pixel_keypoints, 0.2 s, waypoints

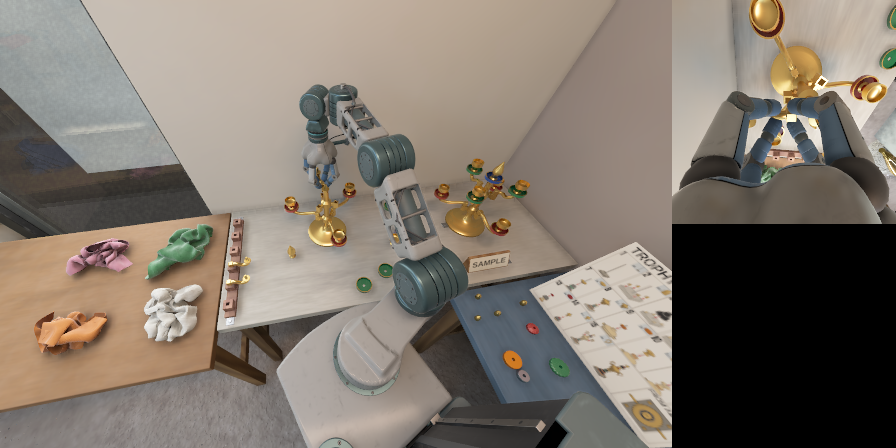R -50 -148 817, 1 66 75, -43 68 -59, 18, tips 0 -18 156, 20 0 157, 0 19 157, -17 0 157. Base. Head -33 51. Camera 1549, 0 -63 -77

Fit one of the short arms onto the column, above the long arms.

R482395516486437509483443520t500514492i474500485m500474486r525500485 B500500500 E504500
